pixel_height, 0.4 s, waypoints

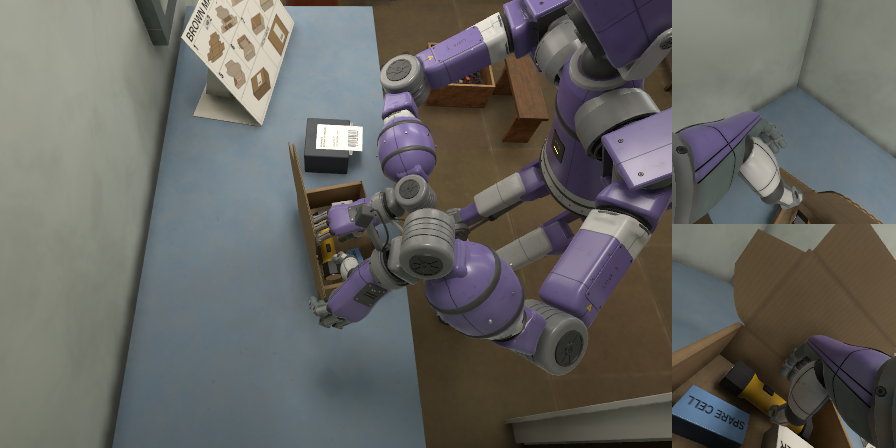R 20 884 418, -36 93 6, -92 -34 -21, 45, tips 15 17 124, 21 77 125, 4 77 125, -13 77 122. L 11 688 248, -35 79 50, 41 -35 84, 63, tips 15 -8 124, 21 -86 126, 4 -86 125, -13 -87 121. Base. Camera 948, 3 89 46, 100 -4 0

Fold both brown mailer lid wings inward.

R334206161485514491501t500500500i500500500m500500500r500500500 L327280260500500500499t500500500i500500500m500500500r500500500 B500500500
